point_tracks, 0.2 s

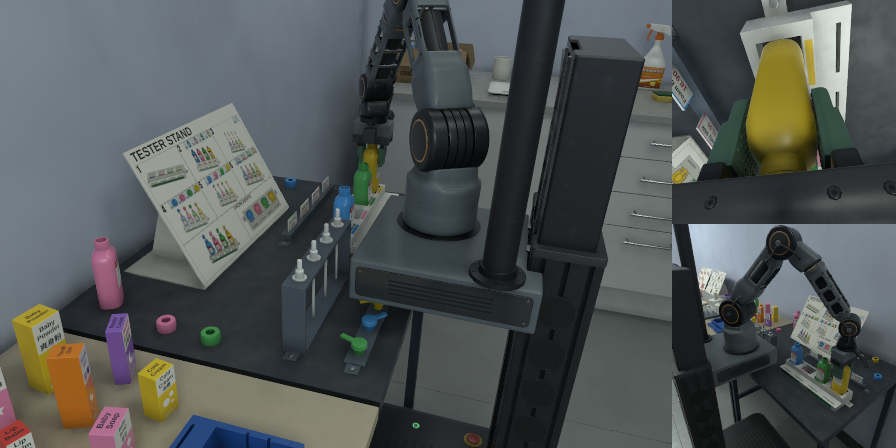R 93 -169 1472, -2 90 44, 96 15 -25, 41. Base. Camera 609, 2 -90 -44
0: (373.1, 113.4, 1.420)
1: (359.4, 157.1, 1.480)
2: (382.1, 159.9, 1.464)
base: (0.000, 0.000, 0.000)

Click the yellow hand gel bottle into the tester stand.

0: (372.5, 120.4, 1.426)
1: (360.5, 163.8, 1.486)
2: (379.8, 166.2, 1.472)
